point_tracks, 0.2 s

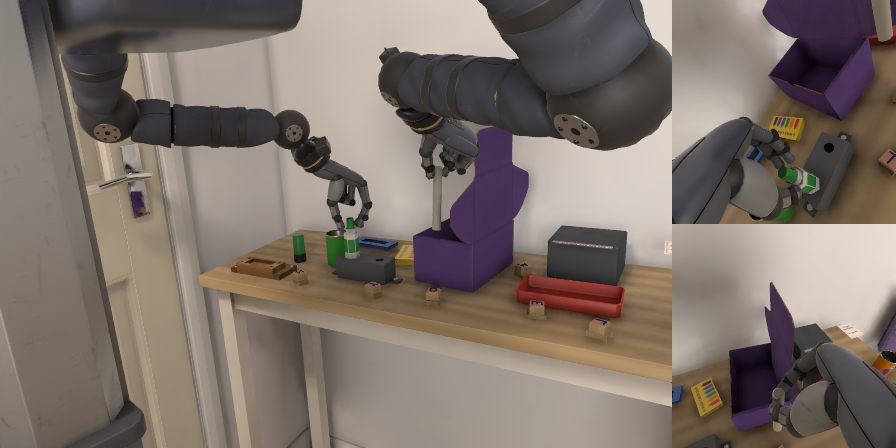R 173 -89 870, -9 67 74, 96 -14 24, 3, tips 15 34 124, 16 60 125, 7 45 63, -10 42 56, -22 42 51. L 29 -4 1043, 7 96 26, -90 18 -41, 25, tips 15 -26 124, 24 -65 125, 6 -67 126, -10 -42 58, -22 -41 53. Base. Camera 389, -7 -96 -26
0: (456.0, 111.6, 0.781)
1: (431.2, 171.2, 0.867)
2: (443.9, 169.6, 0.873)
3: (0.015, 0.034, 0.124)
4: (0.016, 0.060, 0.125)
5: (0.007, 0.045, 0.063)
6: (-0.010, 0.042, 0.056)
7: (-0.022, 0.042, 0.051)
10: (345.3, 162.1, 1.012)
11: (339.4, 223.0, 1.034)
12: (359.0, 219.1, 1.052)
13: (0.015, -0.026, 0.124)
14: (0.024, -0.065, 0.125)
15: (0.006, -0.067, 0.126)
16: (-0.010, -0.042, 0.058)
17: (-0.022, -0.041, 0.053)
base: (0.000, 0.000, 0.000)

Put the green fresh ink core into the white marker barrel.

0: (456.0, 111.6, 0.781)
1: (432.1, 171.0, 0.868)
2: (443.0, 169.7, 0.872)
3: (0.016, 0.041, 0.122)
4: (0.017, 0.053, 0.123)
10: (345.3, 161.9, 1.012)
11: (338.0, 223.1, 1.033)
12: (360.4, 218.7, 1.054)
13: (0.015, -0.023, 0.124)
14: (0.024, -0.070, 0.125)
15: (0.006, -0.070, 0.126)
16: (-0.010, -0.041, 0.064)
17: (-0.021, -0.039, 0.056)
